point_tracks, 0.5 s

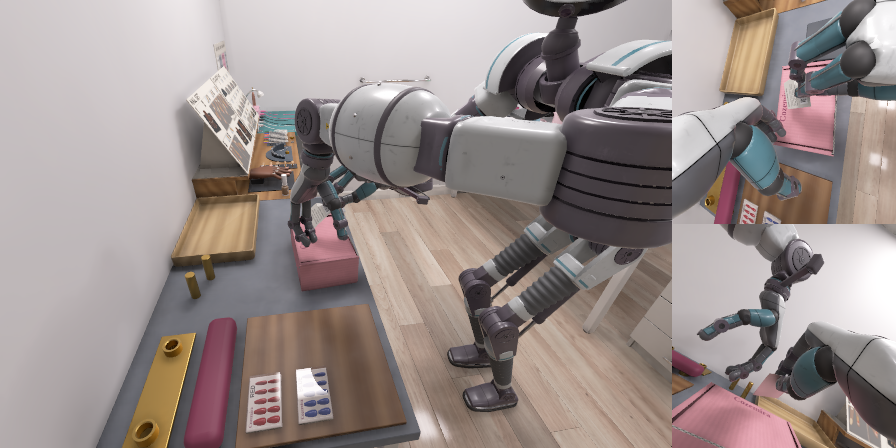R -14 -59 823, -79 60 14, -56 -61 -55, 0, tips 22 49 153, 30 64 155, 6 66 153. L -26 24 732, 31 94 14, 71 -13 -69, 81, tips 22 -7 153, 30 -108 155, 6 -109 154. Base. Camera 1375, 0 -84 -54
0: (367.2, 170.8, 0.806)
1: (331.8, 202.6, 0.829)
2: (327.3, 197.5, 0.818)
3: (0.022, 0.049, 0.153)
4: (0.030, 0.064, 0.155)
5: (0.006, 0.066, 0.153)
10: (306.7, 182.8, 0.715)
11: (339.6, 231.0, 0.697)
12: (308.9, 235.7, 0.767)
13: (0.022, -0.007, 0.153)
14: (0.030, -0.108, 0.155)
15: (0.006, -0.109, 0.154)
base: (0.000, 0.000, 0.000)

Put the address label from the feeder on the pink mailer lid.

0: (367.6, 172.0, 0.801)
1: (331.6, 203.7, 0.823)
2: (327.0, 198.4, 0.812)
3: (0.023, 0.055, 0.151)
4: (0.030, 0.059, 0.153)
5: (0.006, 0.064, 0.152)
10: (306.9, 182.7, 0.716)
11: (339.8, 230.8, 0.698)
12: (309.1, 235.5, 0.768)
14: (0.030, -0.109, 0.155)
15: (0.006, -0.108, 0.154)
